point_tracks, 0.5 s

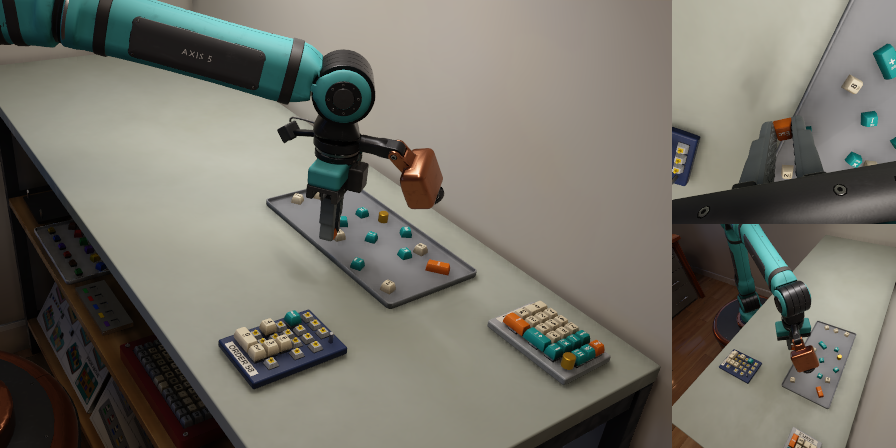R -9 6 1143, -9 86 51, 32 -46 83, 17. Camera 658, 8 -86 -51
0: (335.8, 154.9, 1.082)
1: (324.8, 232.7, 1.128)
2: (332.8, 221.4, 1.158)

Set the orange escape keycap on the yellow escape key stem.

0: (317.5, 199.9, 0.973)
1: (314.3, 281.2, 1.026)
2: (307.9, 273.3, 1.041)
